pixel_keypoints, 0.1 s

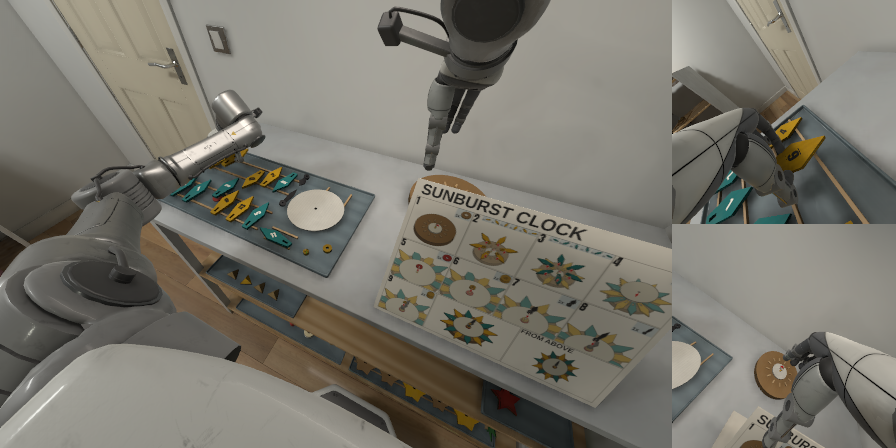R 162 -138 410, 0 65 76, 44 -68 59, 104, tips 9 -10 133, 25 112 135, 7 113 135, -11 113 131. L -356 -225 852, 0 64 77, 84 42 -35, 16, tips 16 -27 122, 18 -72 124, 7 -47 73, -11 -43 65. Base. Head 26 49. Camera 1402, 0 -65 -76

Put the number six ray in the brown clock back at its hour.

R623250499587404499603350499 L397349461412402466408398464t500495499i500504499m500500498r500499498 B500500500
